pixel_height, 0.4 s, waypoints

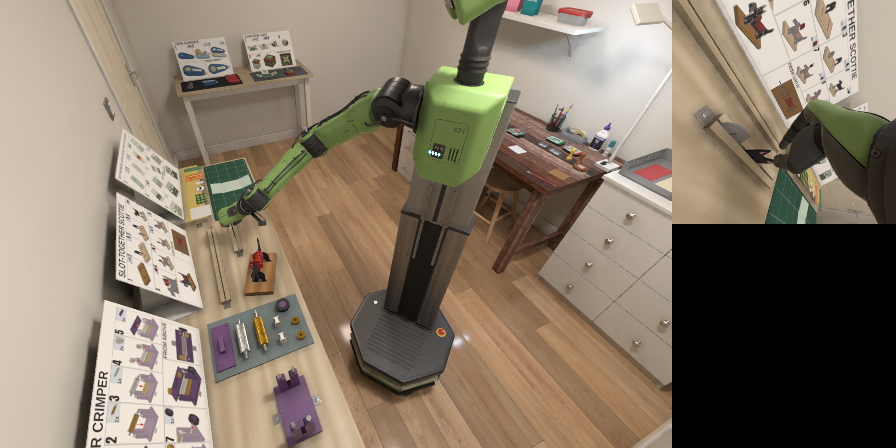R -420 850 901, -26 82 51, -92 -5 -39, 3, tips 15 33 124, 16 60 126, 7 44 74, -10 40 66. Base. Camera 940, 0 69 73, 100 0 0

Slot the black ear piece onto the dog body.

R233231043499500494504t500497500i499503500m500500500r500500500 B500500500
